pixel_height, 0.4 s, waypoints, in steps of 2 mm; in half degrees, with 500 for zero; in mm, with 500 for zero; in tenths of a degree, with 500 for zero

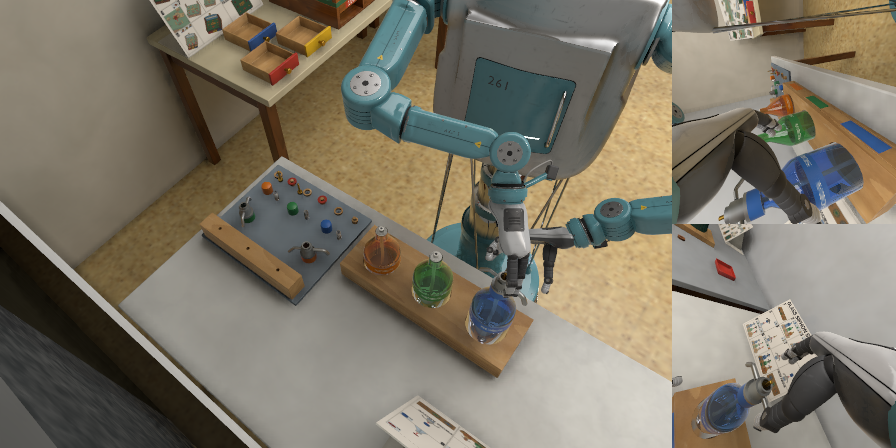R 247 835 468, -4 99 -10, -4 -10 -99, 90, tips 16 -4 124, 23 99 126, 7 103 126. L 311 982 534, -54 57 -61, 75 0 -66, 96, tips 15 20 119, 21 -113 120, 4 -114 121. Base. Camera 1896, -7 82 57, 100 9 0

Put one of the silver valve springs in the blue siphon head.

R470251524500505499464t500521501i500482499m500480500 L516272457t500500500i500500500m500500500 B500500500
